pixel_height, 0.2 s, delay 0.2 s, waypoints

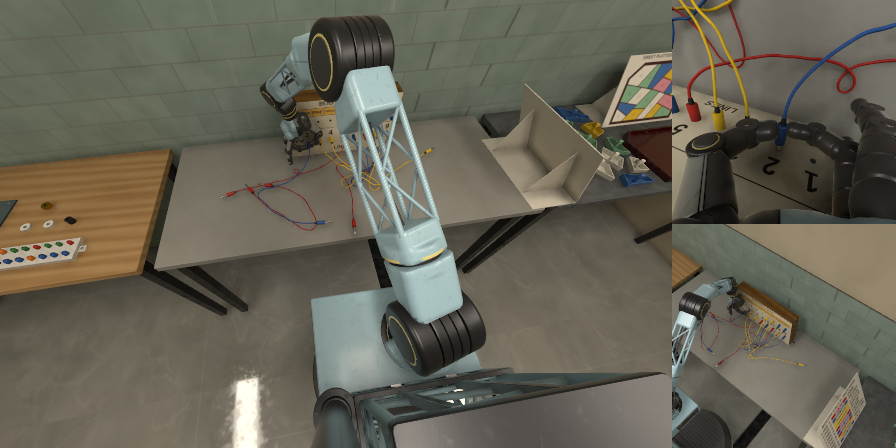R -116 702 822, 28 95 14, -92 30 -24, 7, tips 0 -18 157, 30 95 176, 0 13 160, -30 95 176. Base. Camera 781, 0 85 53, 100 0 0

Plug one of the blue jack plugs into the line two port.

R308148078506494501501t500499500i500500500m500501500r500500500 B500500500
